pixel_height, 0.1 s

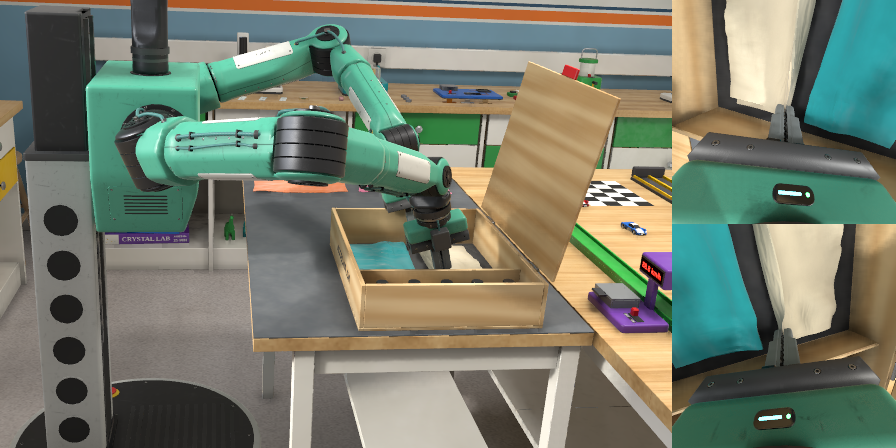R 234 590 1434, 26 96 12, 96 -27 12, 2. L 206 592 1654, 28 96 -6, -96 27 -12, 2. Base. Camera 628, 2 33 94, 100 -5 0

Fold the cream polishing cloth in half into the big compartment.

R440274039501501500498 L415235037501501501498 B500500500
